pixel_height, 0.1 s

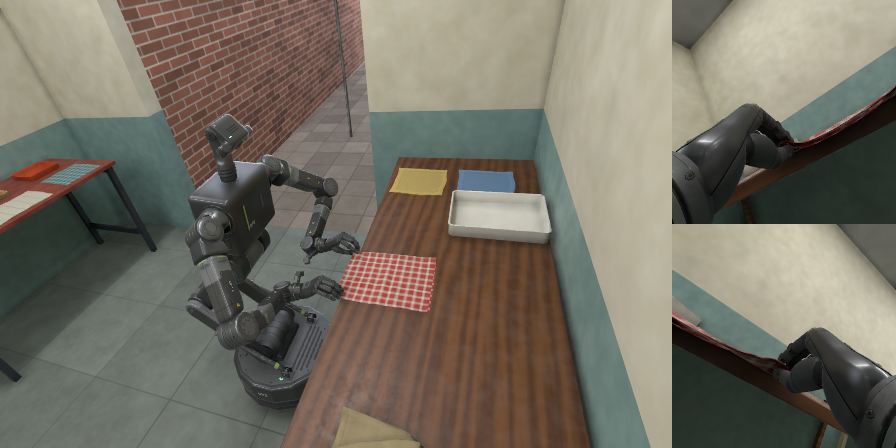R -120 970 931, 89 39 -24, 37 -92 -11, 0, tips 19 40 124, 22 55 126, 3 53 126, -13 48 122, -28 49 109. L -50 970 1147, 86 38 -33, -36 92 12, 0, tips 16 -40 124, 22 -53 126, 4 -50 124, -13 -47 122, -28 -49 109. Base. Camera 986, -8 58 81, 99 13 0

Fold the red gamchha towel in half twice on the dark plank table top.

R339287036503500510500t501532483i498479490m501488494r501500500l500500500 L356247037503500510500t504468483i497521490m501508495r500500500l500500500
